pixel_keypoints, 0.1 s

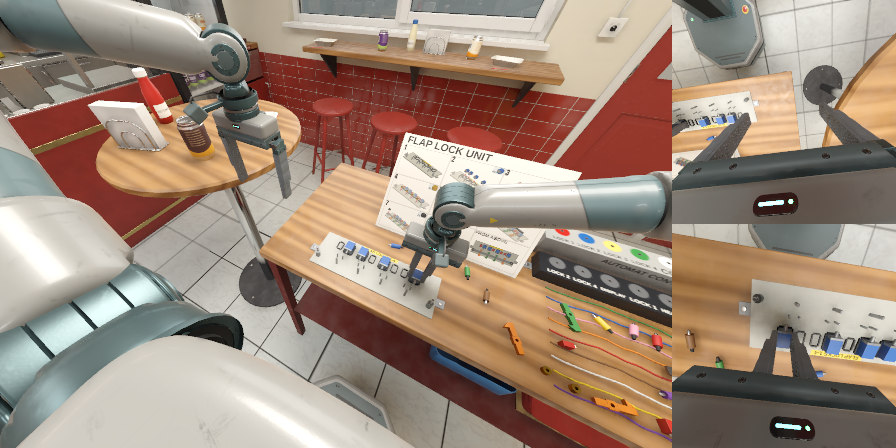R 222 139 612, 0 66 75, -88 -36 32, 23. L -178 -100 553, 0 67 74, -88 -35 32, 128. Base. Camera 575, 0 -67 -74

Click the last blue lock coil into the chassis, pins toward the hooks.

R591542524581581526575576514 L414369501 B500500500
